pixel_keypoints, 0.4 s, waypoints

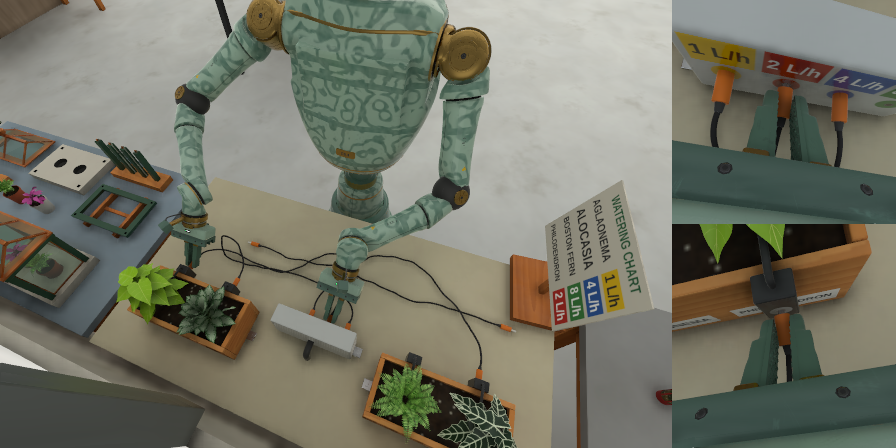R -418 110 922, -19 92 35, -93 -28 22, 12. L -14 248 851, -27 93 26, -92 -33 22, 12. Base. Camera 902, -4 -54 -84

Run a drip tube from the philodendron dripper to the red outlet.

R356505496357563497352560494 L504584495488641493495645496 B500500500
